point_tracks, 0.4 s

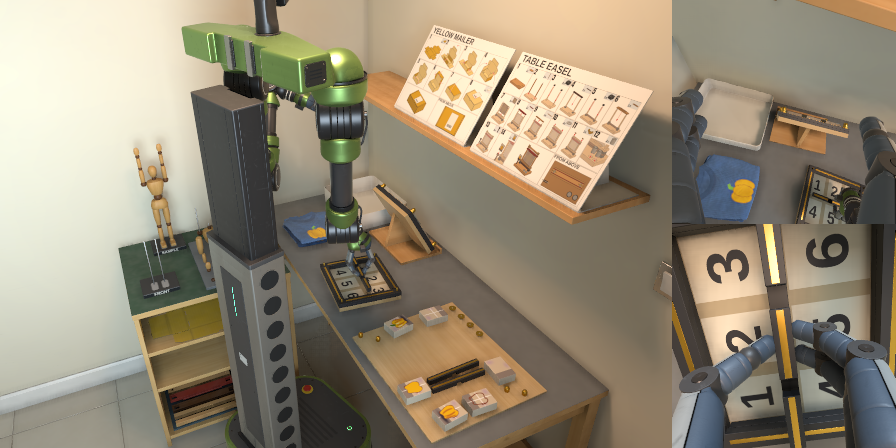R 91 174 2095, 5 95 30, -97 12 -20, 11, tips 0 -14 145, 12 14 147, -12 14 146. L -31 -426 2108, 76 26 59, 52 31 -80, 126, tips 0 75 145, 12 -74 147, -12 -74 147. Base. Camera 1268, -3 -86 -50
0: (358.1, 239.4, 2.059)
1: (363.4, 269.2, 2.098)
2: (355.4, 270.3, 2.092)
3: (0.000, -0.014, 0.145)
4: (0.012, 0.014, 0.147)
5: (-0.012, 0.014, 0.146)
10: (301.4, 97.0, 2.037)
11: (336.9, 112.7, 2.050)
12: (317.3, 106.7, 2.166)
13: (0.000, 0.075, 0.145)
14: (0.012, -0.074, 0.147)
15: (-0.012, -0.074, 0.147)
base: (0.000, 0.000, 0.000)

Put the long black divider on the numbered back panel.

0: (356.5, 240.1, 2.062)
1: (360.4, 269.9, 2.101)
2: (355.3, 270.7, 2.097)
3: (0.000, -0.004, 0.141)
4: (0.012, 0.002, 0.142)
5: (-0.012, 0.006, 0.143)
10: (301.5, 97.0, 2.036)
11: (337.0, 112.7, 2.050)
12: (317.4, 106.7, 2.166)
